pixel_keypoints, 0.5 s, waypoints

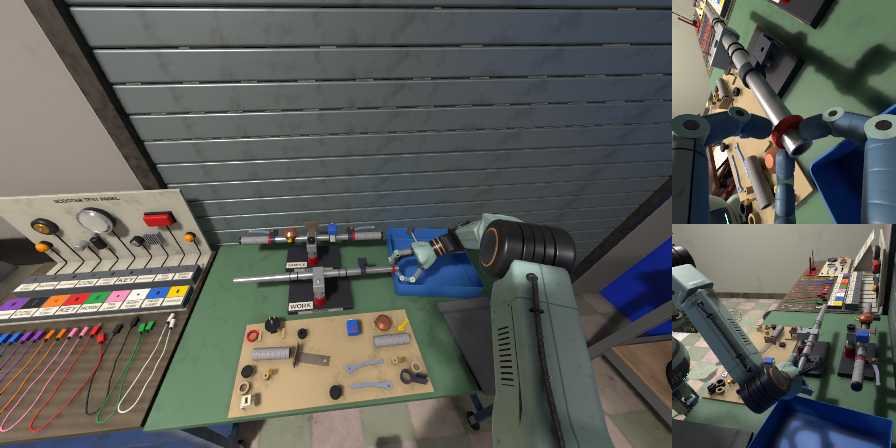R 197 154 785, -83 47 29, 54 60 58, 28, tips 0 -20 131, 19 13 130, -20 13 130. Base. Camera 740, 0 -77 -64

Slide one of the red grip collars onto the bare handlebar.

R577543498543562503547569492t500500500i495496500m506495499 B500501501
